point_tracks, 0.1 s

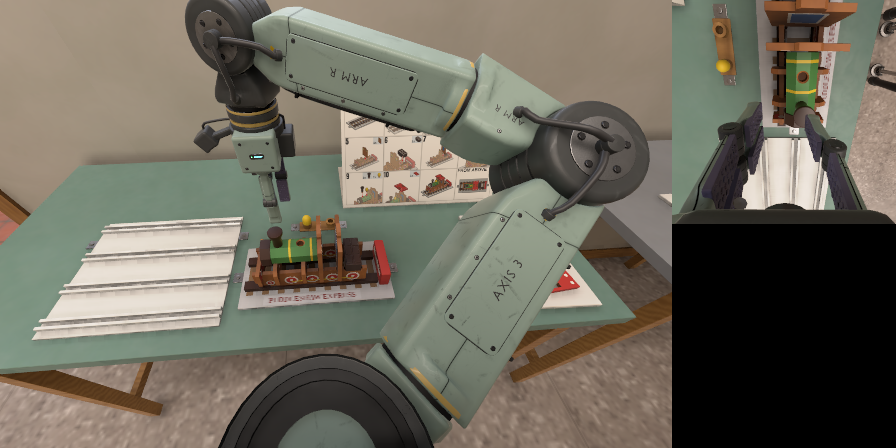R -105 -36 452, 0 67 74, 8 74 -67, 42. Base. Head -5 48. Camera 500, 0 -67 -74
0: (259.5, 139.1, 0.363)
1: (275.9, 190.4, 0.473)
2: (273.2, 214.8, 0.431)
base: (0.000, 0.000, 0.000)
head: (-0.084, 0.836)

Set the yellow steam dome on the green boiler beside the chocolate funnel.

0: (276.0, 141.4, 0.414)
1: (287.5, 187.4, 0.523)
2: (286.2, 208.9, 0.481)
